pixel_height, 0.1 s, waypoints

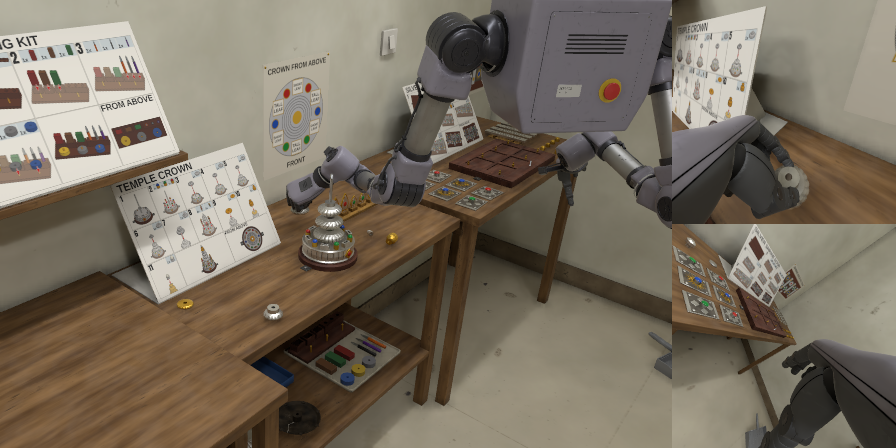R 687 700 1662, 34 92 20, 10 -25 96, 96, tips 15 -12 123, 26 105 124, 5 106 125, -16 106 122, -40 102 103. L -71 808 1713, -6 86 50, 97 -7 25, 13, tips 13 -23 124, 21 -58 126, 5 -44 67, -11 -40 59, -27 -38 54. Base. Camera 888, 2 45 89, 100 -5 0

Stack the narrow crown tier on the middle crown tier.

R567188188500500502500t500500500 L308171219500512497488t506475493i498524489m500499495r500498497l500498496 B500500500
